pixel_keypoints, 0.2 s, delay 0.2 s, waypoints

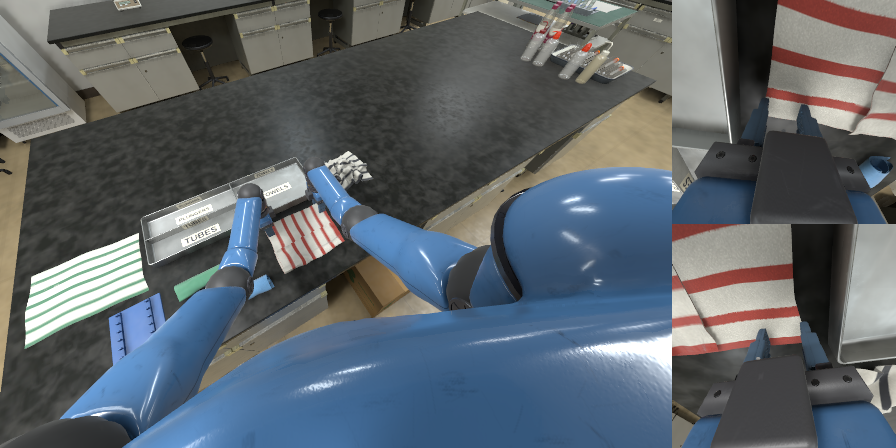R -75 -81 977, 0 52 85, -51 -73 45, 45. L -276 20 916, 0 51 86, 51 74 -44, 42. Base. Head -21 59. Camera 1590, 0 -51 -86

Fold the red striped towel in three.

R480444500 L424481500 B500500500
